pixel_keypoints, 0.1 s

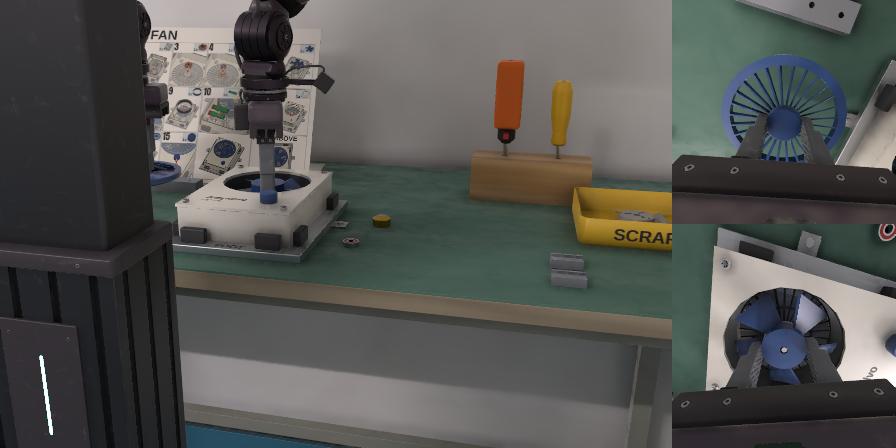R -102 -67 1092, 0 95 31, 10 31 -95, 49. L -315 -96 1138, 0 95 31, 100 2 -7, 37. Base. Camera 337, 0 -95 -31

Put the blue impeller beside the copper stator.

R429317501431429497431444506 L292291500313407500284407500 B500500500
